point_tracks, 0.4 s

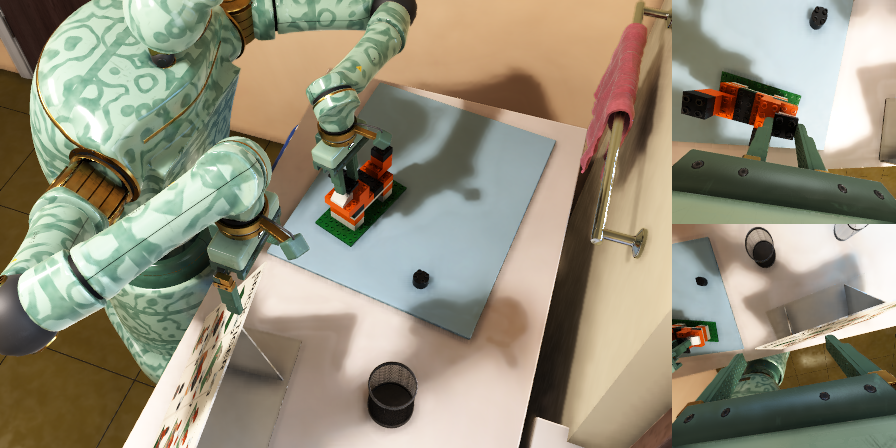R -113 65 958, 2 58 82, -38 76 -53, 110. L 20 -82 1315, 12 63 77, -58 67 -46, 31. Base. Camera 1868, -2 -58 -82
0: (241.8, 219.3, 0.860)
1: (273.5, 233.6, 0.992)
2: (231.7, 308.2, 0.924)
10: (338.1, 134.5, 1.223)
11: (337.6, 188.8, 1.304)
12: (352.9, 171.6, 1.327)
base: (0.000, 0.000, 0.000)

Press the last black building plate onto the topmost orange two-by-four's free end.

0: (241.8, 219.4, 0.860)
1: (273.5, 233.8, 0.992)
2: (231.7, 308.2, 0.924)
10: (356.8, 135.6, 1.236)
11: (356.3, 187.4, 1.320)
12: (369.5, 174.3, 1.337)
